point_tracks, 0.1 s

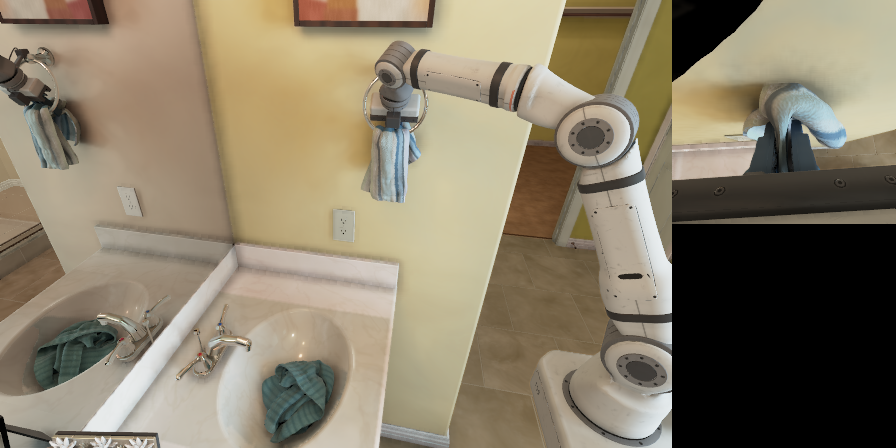R 149 -236 938, 12 38 92, 98 10 -17, 12. Camera 1694, 0 -86 -51
0: (394.1, 99.6, 0.828)
1: (386.4, 131.4, 0.941)
2: (398.9, 132.1, 0.936)

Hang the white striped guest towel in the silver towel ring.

0: (393.0, 103.1, 0.833)
1: (386.8, 136.5, 0.943)
2: (397.0, 137.1, 0.938)
